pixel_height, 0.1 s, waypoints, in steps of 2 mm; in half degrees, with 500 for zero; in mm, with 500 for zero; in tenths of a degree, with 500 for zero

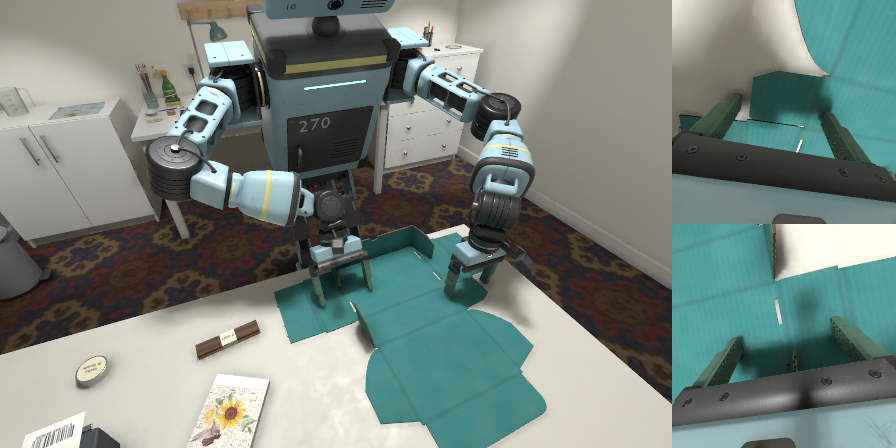R 9 573 475, 19 87 -45, -92 0 -39, 110. L 299 575 493, -6 100 -5, -92 -8 -38, 100. Base. Camera 1391, -2 62 79, 100 2 0

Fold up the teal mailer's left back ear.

R345294403500500499500 L466285406500500501500 B500500500
